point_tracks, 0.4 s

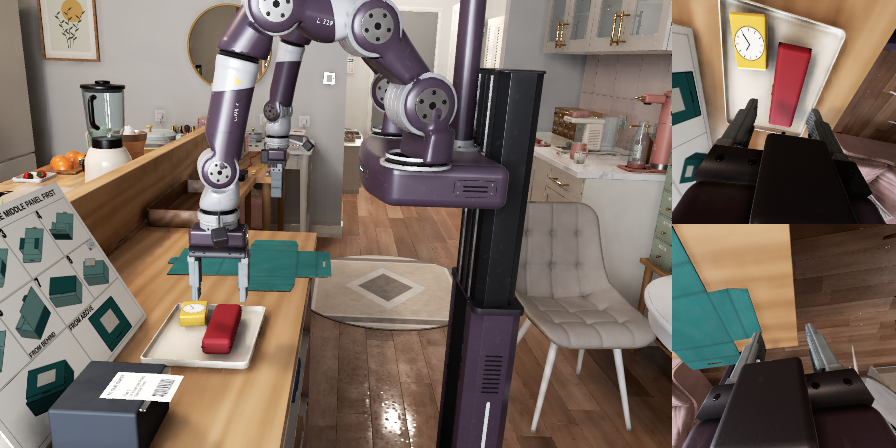R -166 -96 1604, -4 96 28, -4 -28 96, 60. L -206 121 1003, -4 96 29, 100 3 4, 72. Base. Camera 498, 4 -96 -28
0: (276.7, 147.0, 1.571)
1: (275.5, 192.4, 1.566)
2: (277.3, 186.1, 1.643)
10: (218.0, 226.7, 0.969)
11: (245.2, 292.1, 1.005)
12: (193.0, 290.5, 1.001)
base: (0.000, 0.000, 0.000)

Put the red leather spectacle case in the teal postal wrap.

0: (276.7, 147.1, 1.571)
1: (275.5, 192.4, 1.566)
2: (277.3, 186.1, 1.643)
10: (220.3, 243.4, 0.981)
11: (246.1, 307.3, 1.017)
12: (196.6, 306.0, 1.014)
